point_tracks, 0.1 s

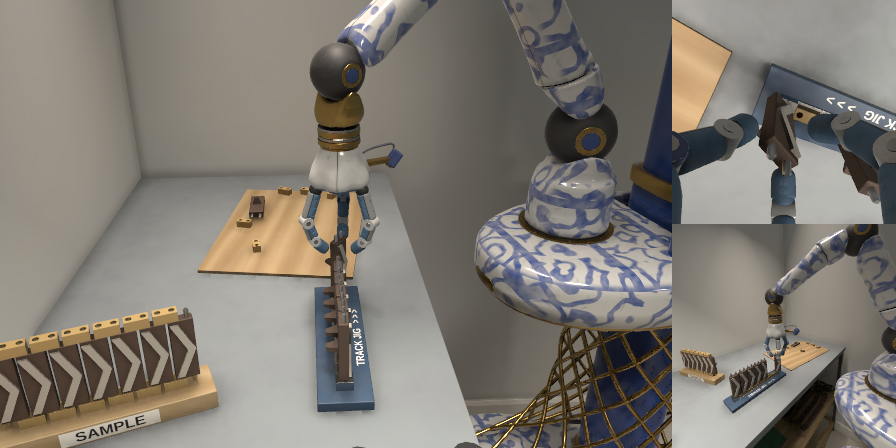R 8 24 910, 2 90 43, -9 43 -90, 39, tips 0 -28 147, 23 13 146, -25 14 147. Base. Camera 1375, -1 -90 -43
0: (338.6, 163.6, 0.858)
1: (341.6, 230.0, 0.936)
2: (338.4, 247.8, 0.883)
3: (0.000, -0.028, 0.147)
4: (0.023, 0.013, 0.146)
5: (-0.025, 0.014, 0.147)
base: (0.000, 0.000, 0.000)

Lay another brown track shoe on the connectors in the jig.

0: (339.3, 165.3, 0.864)
1: (345.5, 233.5, 0.935)
2: (334.3, 246.7, 0.896)
3: (0.000, -0.023, 0.145)
4: (0.016, 0.009, 0.143)
5: (-0.017, 0.010, 0.144)
